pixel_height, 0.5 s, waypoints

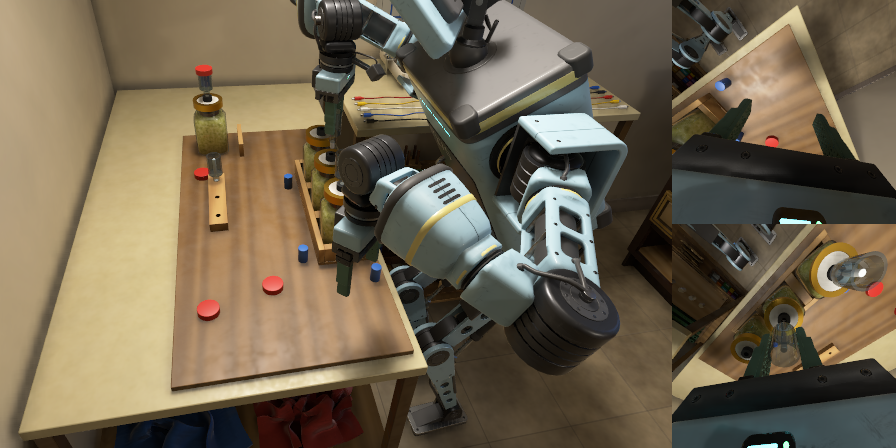R 21 486 906, -1 100 -1, -31 -1 -95, 33. L 69 574 569, 0 100 -1, -52 -1 -85, 86. Base. Camera 735, 3 64 77, 100 -5 0

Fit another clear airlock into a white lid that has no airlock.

R332126242500500500486 L358269161 B500500500
